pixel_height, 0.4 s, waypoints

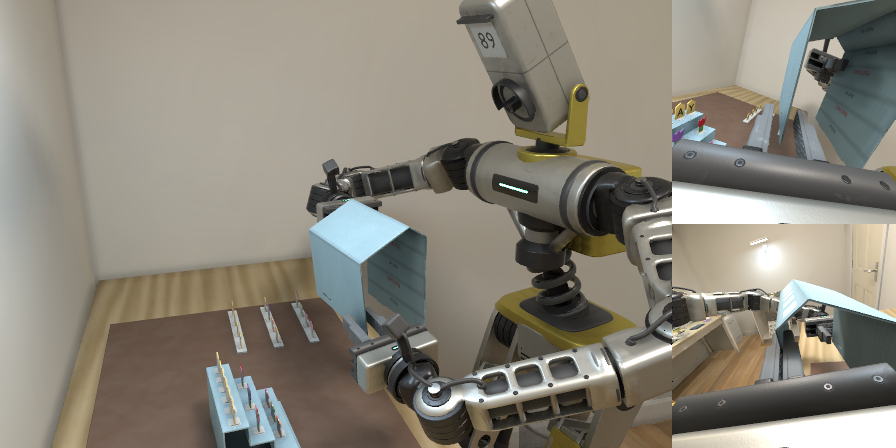R 61 302 964, 43 0 -90, -90 0 -43, 1. L 28 393 800, -44 -14 89, 90 -10 43, 26. Base. Camera 605, -1 29 96, 100 2 0

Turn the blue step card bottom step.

R374227303500500500499 L380329213498500500500 B500500500
